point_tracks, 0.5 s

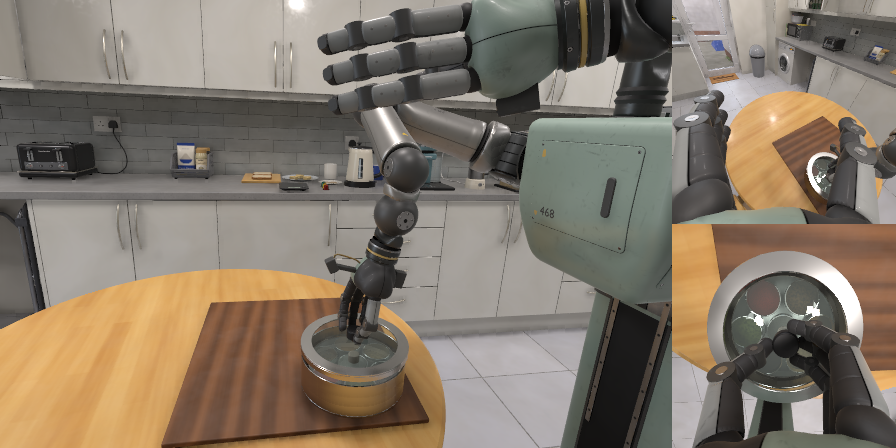R 39 199 711, -28 93 24, -20 -31 93, 26, tips 0 -21 145, 23 13 145, 0 23 148, -23 13 145. L 39 -133 354, -88 8 47, 44 -21 87, 126, tips 0 76 145, 23 -74 147, 0 -74 147, -23 -74 147. Base. Camera 1249, 3 -97 -26
0: (374.9, 271.4, 0.682)
1: (358.7, 335.3, 0.690)
2: (352.5, 321.4, 0.733)
3: (0.000, -0.021, 0.145)
4: (0.023, 0.013, 0.145)
5: (0.000, 0.023, 0.148)
6: (-0.023, 0.013, 0.145)
10: (517.2, 42.5, 0.297)
11: (399.1, 89.2, 0.417)
12: (343.4, 71.1, 0.290)
13: (0.000, 0.076, 0.145)
14: (0.023, -0.074, 0.147)
15: (0.000, -0.074, 0.147)
16: (-0.023, -0.074, 0.147)
base: (0.000, 0.000, 0.000)

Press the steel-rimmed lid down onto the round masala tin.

0: (374.7, 276.7, 0.683)
1: (357.4, 338.0, 0.698)
2: (353.2, 328.4, 0.728)
3: (0.000, -0.013, 0.142)
4: (0.023, 0.012, 0.145)
5: (0.000, 0.009, 0.144)
10: (517.3, 42.3, 0.297)
11: (399.2, 89.3, 0.417)
12: (343.4, 71.1, 0.290)
